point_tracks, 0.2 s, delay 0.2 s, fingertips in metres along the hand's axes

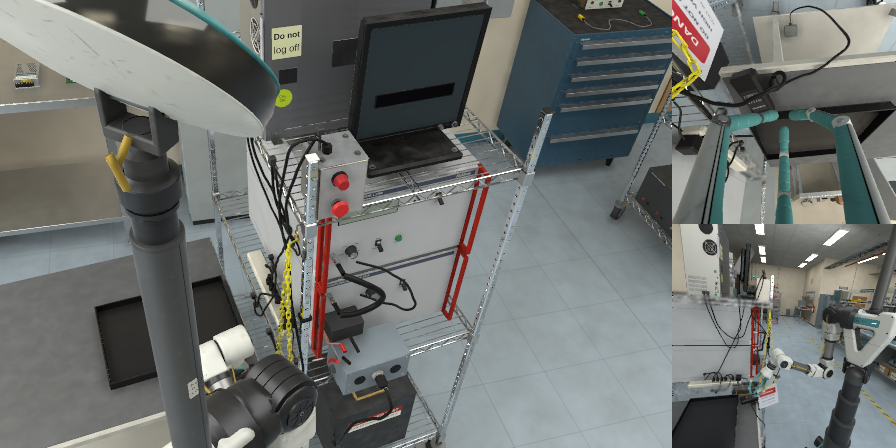R -314 383 1784, -27 34 90, -92 -35 -14, 19, tips 0 -17 200, 13 8 200, -14 8 199. Base. Camera 1608, 6 -74 -67
0: (225.6, 355.5, 1.676)
1: (227.4, 364.8, 1.787)
2: (213.7, 360.2, 1.782)
3 thumb: (0.000, -0.017, 0.200)
4 index: (0.013, 0.008, 0.200)
5 middle: (-0.014, 0.008, 0.199)
base: (0.000, 0.000, 0.000)

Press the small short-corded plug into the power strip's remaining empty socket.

0: (228.4, 365.0, 1.667)
1: (228.0, 366.4, 1.783)
2: (214.1, 366.4, 1.771)
3 thumb: (0.000, -0.015, 0.200)
5 middle: (-0.013, 0.007, 0.199)
